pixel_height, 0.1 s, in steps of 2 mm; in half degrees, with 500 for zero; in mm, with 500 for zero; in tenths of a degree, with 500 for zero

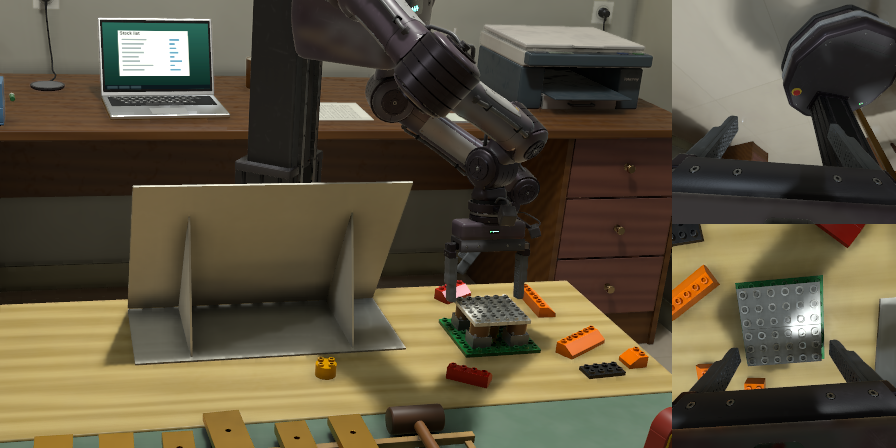R 289 665 1537, 4 99 -17, -97 0 -25, 109. L 335 829 2084, -50 87 -1, -17 -10 -98, 110. Base. Camera 1472, 2 34 94, 100 -6 0

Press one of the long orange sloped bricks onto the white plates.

R491280415501497500500 L462259321500500500500 B500500500
